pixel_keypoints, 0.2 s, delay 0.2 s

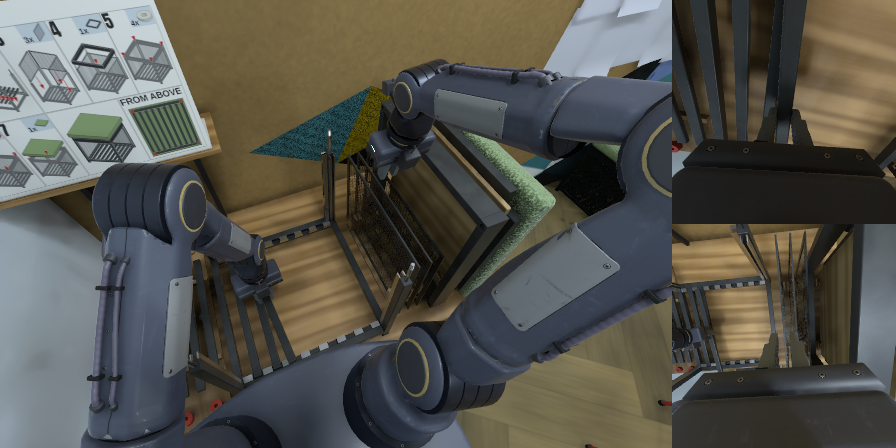R 108 -111 647, -8 36 93, 93 -32 20, 16. L -191 195 831, 2 63 78, 88 -38 28, 20. Base. Camera 881, 0 -58 -82

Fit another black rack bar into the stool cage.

R566366500543423500558416500 L429564518443596511433602517 B500500500
